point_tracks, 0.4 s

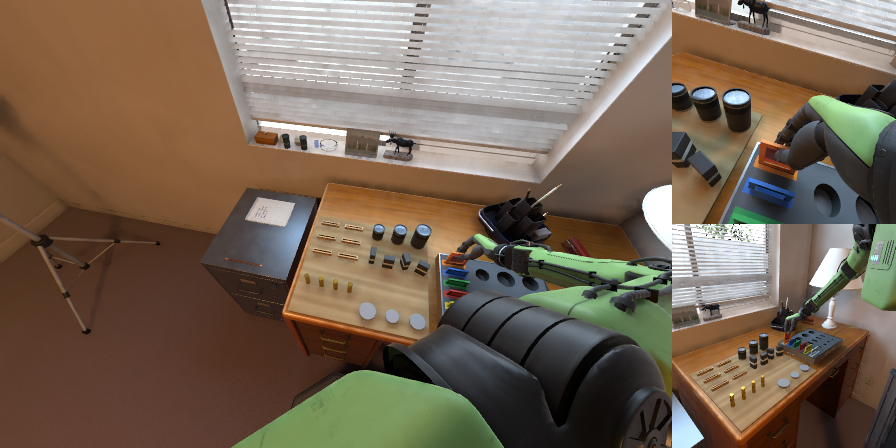R 425 105 812, -36 51 79, 25 -76 60, 0, tips 15 39 124, 23 53 126, 6 54 125, -10 43 56. Base. Head -28 52. Camera 812, 0 -62 -79
0: (491.0, 237.8, 0.718)
1: (460.5, 256.4, 0.806)
2: (460.1, 251.5, 0.818)
3: (0.015, 0.039, 0.124)
4: (0.023, 0.053, 0.126)
5: (0.006, 0.054, 0.125)
6: (-0.010, 0.043, 0.056)
base: (0.000, 0.000, 0.000)
head: (-0.488, 0.907)

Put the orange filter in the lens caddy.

0: (489.8, 240.8, 0.722)
1: (459.2, 258.1, 0.813)
2: (459.0, 253.1, 0.824)
3: (0.017, 0.061, 0.115)
4: (0.021, 0.041, 0.121)
5: (0.005, 0.046, 0.120)
head: (-0.485, 0.907)
